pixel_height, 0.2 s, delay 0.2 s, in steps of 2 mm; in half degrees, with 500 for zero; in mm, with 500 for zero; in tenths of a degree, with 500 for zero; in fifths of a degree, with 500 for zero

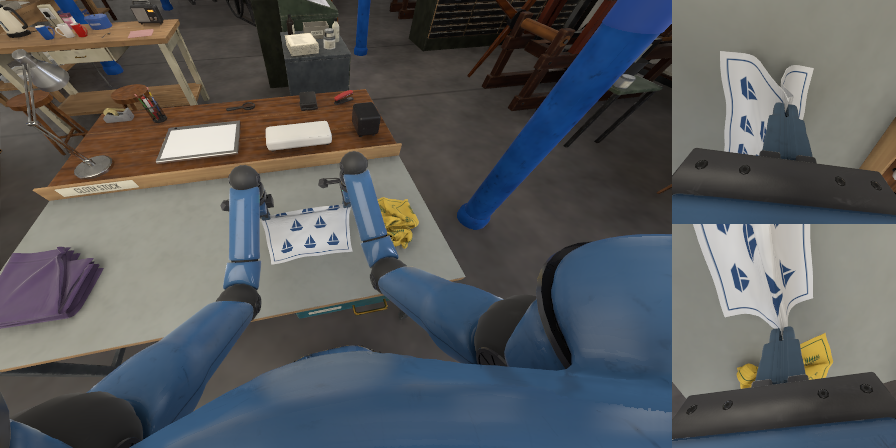R 40 644 541, -4 98 19, -20 -19 96, 2. L -252 644 484, -3 98 19, -19 -19 96, 3. Base. Head -11 55. Camera 1655, 0 82 57, 100 0 0

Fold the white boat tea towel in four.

R346193530509500502499 L261205530509500502501 B500500500
